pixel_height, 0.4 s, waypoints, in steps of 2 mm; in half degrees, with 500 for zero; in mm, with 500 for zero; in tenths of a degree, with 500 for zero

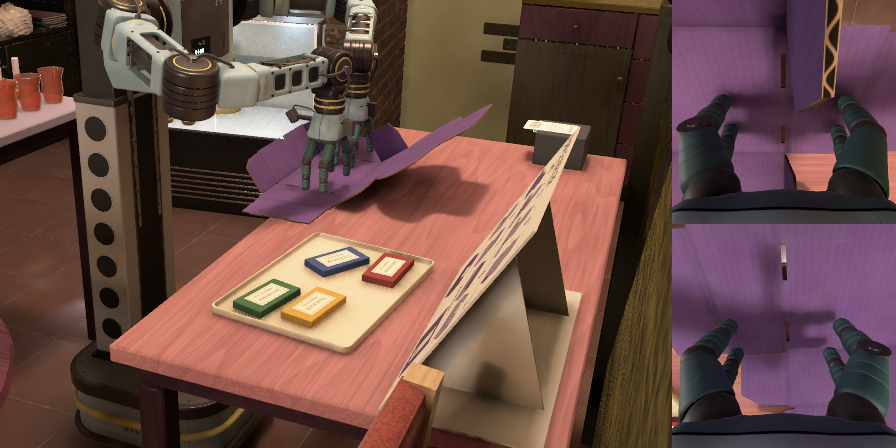R 0 549 1541, -1 100 1, 41 -1 91, 99, tips 19 -56 131, 19 59 131, -19 55 132, -19 -57 132. L 57 572 1760, 0 100 0, 37 0 93, 111, tips 19 64 131, 19 -63 131, -19 -63 131, -19 64 131. Base. Camera 1366, 1 39 92, 100 -3 0

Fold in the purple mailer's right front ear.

R309183407519584509470t500511500i500482500m500486500r500516500 L352158392500500500498t499498501i500499501m500500500r500497502 B500500500
